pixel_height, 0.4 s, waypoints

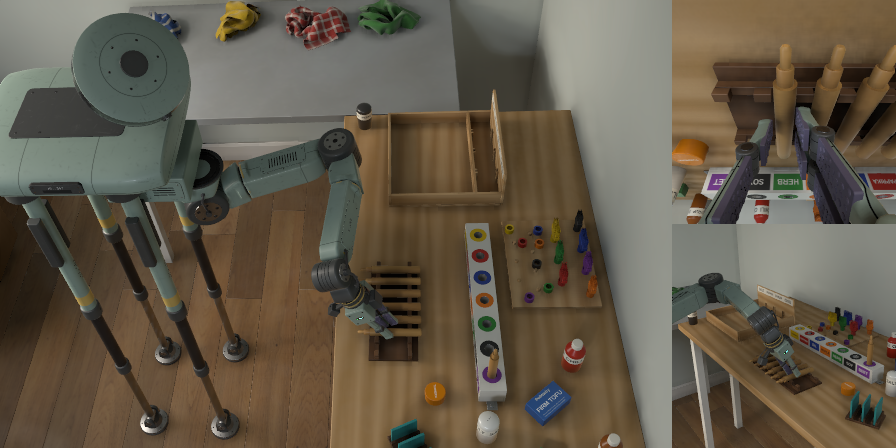R 7 1628 1011, 48 88 -2, 5 0 100, 23. Base. Camera 1680, -5 77 63, 100 7 0

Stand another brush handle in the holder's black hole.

R389329038499500500488 B500500500
